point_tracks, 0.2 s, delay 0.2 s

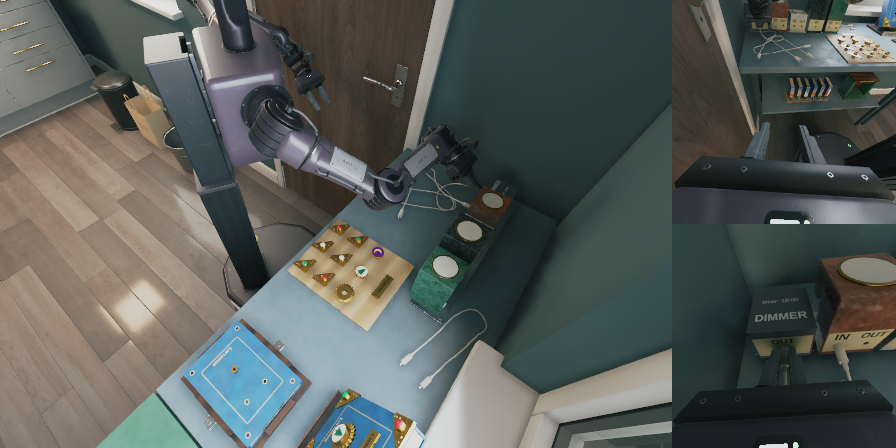R 466 -119 1073, 64 75 16, -62 63 -47, 12. L -52 -458 1246, 53 84 9, -76 52 -39, 40. Base. Camera 835, 0 -60 -80
0: (455.6, 158.2, 1.054)
1: (478.6, 184.1, 1.081)
2: (474.6, 189.6, 1.066)
10: (304.5, 75.6, 1.235)
11: (315.4, 106.2, 1.234)
12: (327.5, 100.4, 1.258)
base: (0.000, 0.000, 0.000)

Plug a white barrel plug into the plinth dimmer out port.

0: (457.8, 160.3, 1.051)
1: (480.4, 187.2, 1.074)
2: (477.7, 190.8, 1.064)
10: (304.7, 75.6, 1.235)
11: (315.6, 106.3, 1.234)
12: (327.7, 100.4, 1.257)
